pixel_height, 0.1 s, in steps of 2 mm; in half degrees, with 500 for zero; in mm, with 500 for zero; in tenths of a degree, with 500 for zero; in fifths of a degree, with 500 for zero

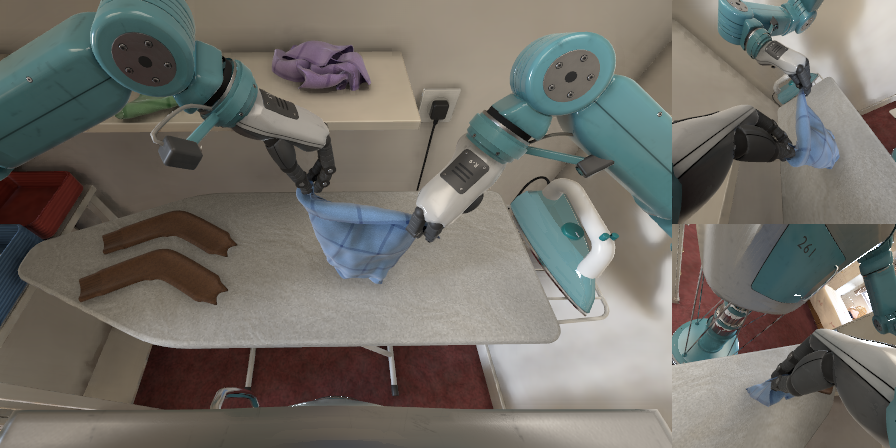R 133 351 238, 0 99 15, -81 9 -58, 0, tips 14 39 125, 21 49 125, 5 49 127. L -45 301 281, 0 100 0, -94 0 -33, 0, tips 18 -51 123, 21 -65 125, 4 -53 124. Base. Head 0 54. Camera 1456, 0 81 58, 100 0 0

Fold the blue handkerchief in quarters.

R437222566493495499500t505535483i498481490m500487492 L301192572500514500500t501473485i499517494m501509495
